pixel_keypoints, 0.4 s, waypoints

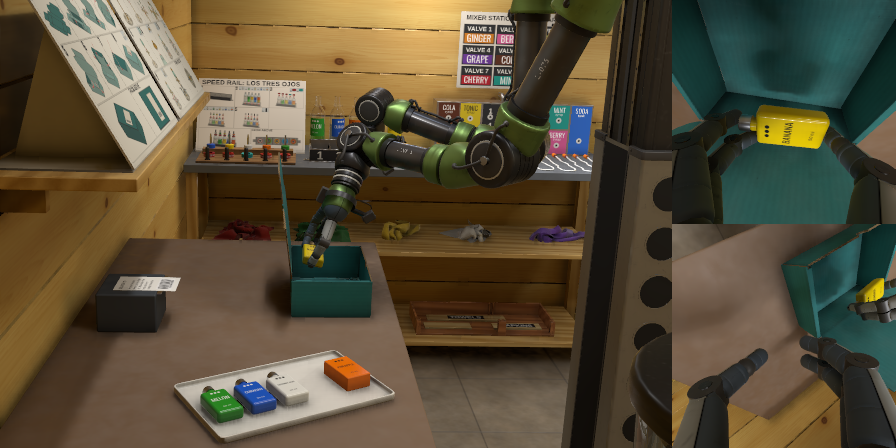R 10 -47 1964, -40 90 -16, -16 -24 -96, 35, tips 0 -27 146, 12 25 147, -12 25 147. L -48 54 1748, -45 84 29, 6 36 -93, 76, tips 0 49 145, 12 -53 147, -12 -35 147. Base. Camera 1422, 3 -96 -27

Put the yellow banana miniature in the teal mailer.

R524399500505473500501463500t500500500i500499500m500501500 L493469510471556513470535505t500485500i500510500m500512498 B500500500
